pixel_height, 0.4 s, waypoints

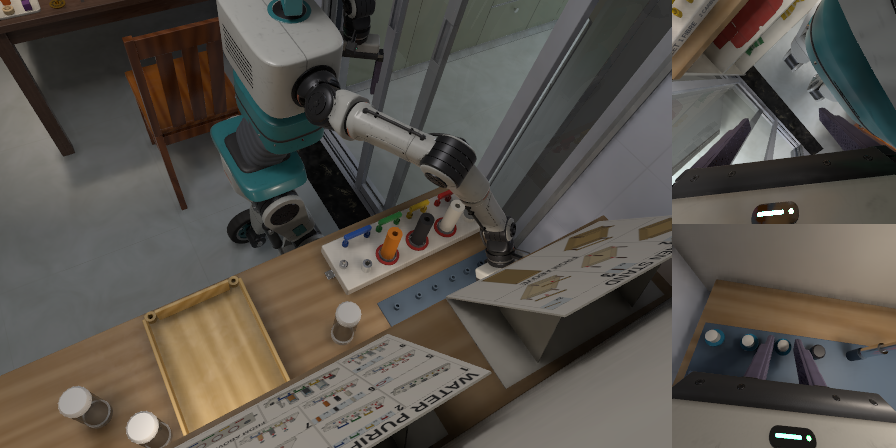R 543 1118 436, 29 80 -53, -88 -1 -48, 37. L 121 936 1046, 1 100 0, -100 1 4, 128. Base. Camera 1164, 8 85 52, 100 -9 0

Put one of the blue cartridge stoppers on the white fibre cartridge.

R504315044501501500477 L347085228500501500500 B499500500
